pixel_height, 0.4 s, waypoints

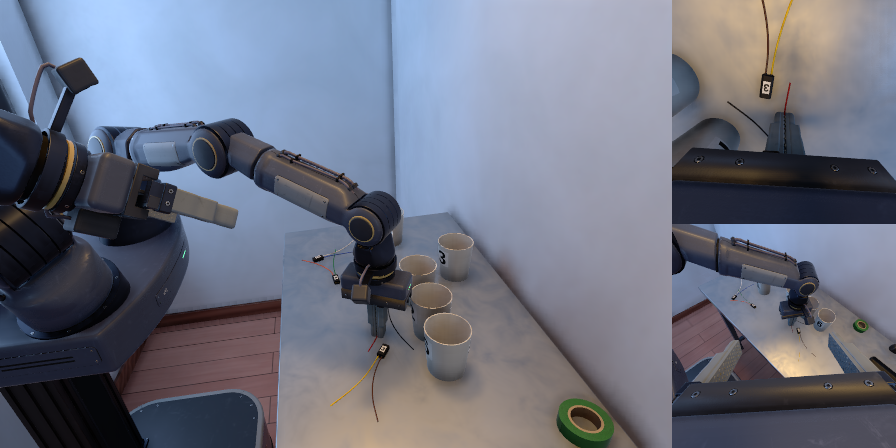R -177 179 397, 55 62 56, 79 -18 -59, 110. L 29 499 544, -1 100 1, -91 -1 41, 1. Camera 511, -4 46 89, 100 9 0

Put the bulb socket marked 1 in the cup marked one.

R192213332500500500500 L377326016499501500499
